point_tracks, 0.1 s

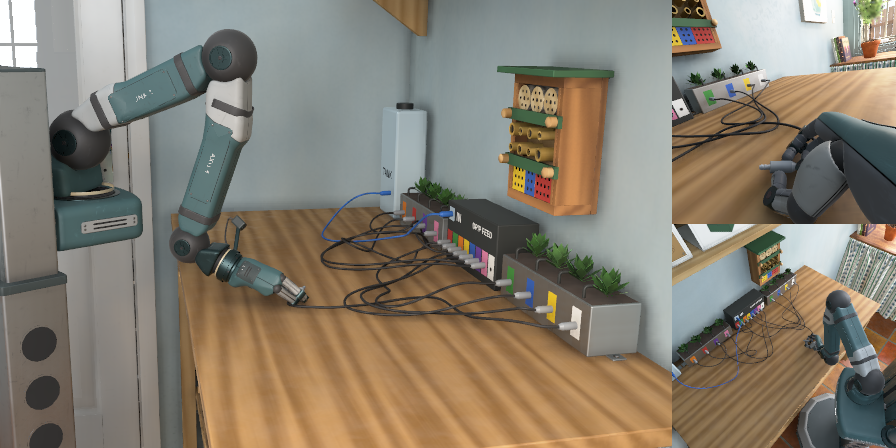R -67 143 1526, 69 50 52, 53 14 -84, 6, tips 19 32 106, 18 62 108, 6 43 69. Base. Camera 479, 2 -97 -22
0: (253.2, 268.3, 1.464)
1: (296.6, 296.4, 1.537)
2: (303.3, 299.4, 1.515)
3: (0.019, 0.032, 0.106)
4: (0.018, 0.062, 0.108)
5: (0.006, 0.043, 0.069)
base: (0.000, 0.000, 0.000)

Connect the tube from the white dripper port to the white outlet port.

0: (252.4, 270.9, 1.465)
1: (297.1, 296.6, 1.539)
2: (304.3, 300.0, 1.515)
3: (0.017, 0.030, 0.107)
4: (0.018, 0.063, 0.108)
5: (0.006, 0.044, 0.075)
base: (0.000, 0.000, -0.001)
